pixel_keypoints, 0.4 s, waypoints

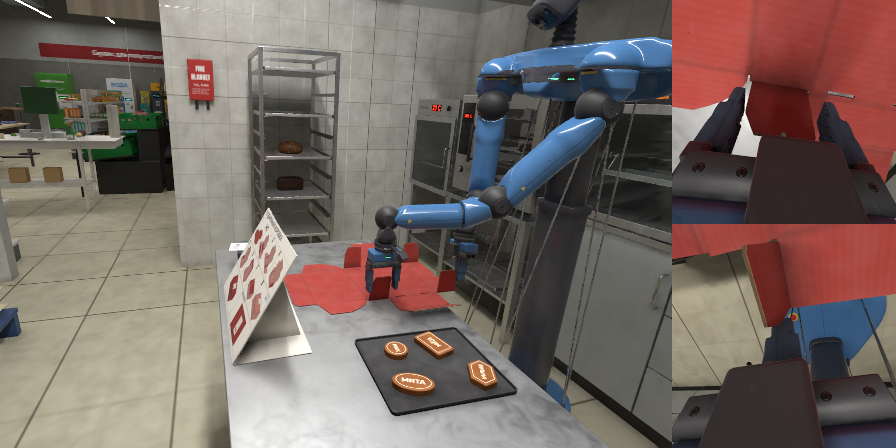R 417 179 1316, -8 99 13, -28 -14 95, 0. L 145 195 1231, -4 95 30, 95 -5 29, 78. Base. Camera 1398, 4 -95 -30

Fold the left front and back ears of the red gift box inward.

R626521494619575492616571492 L553531501562582500537586502 B500500500
